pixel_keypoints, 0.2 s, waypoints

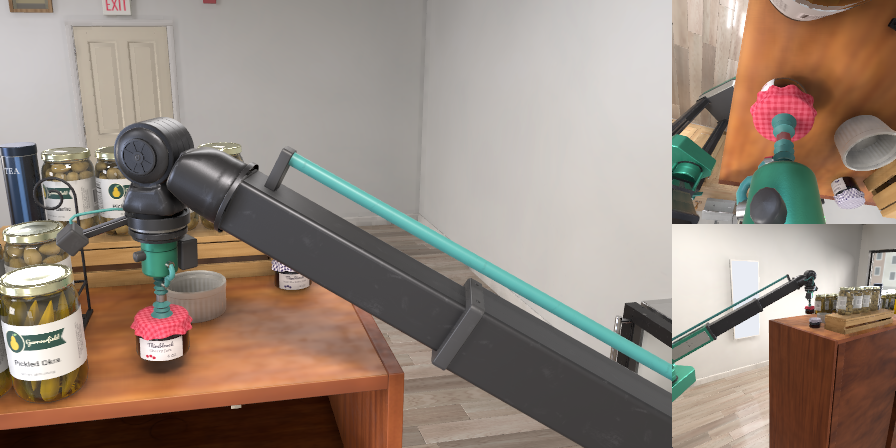R -204 106 710, -5 95 30, -70 -24 67, 0. Camera 1789, 0 -96 -28

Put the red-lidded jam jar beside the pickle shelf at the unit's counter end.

R357465537362611536353602535
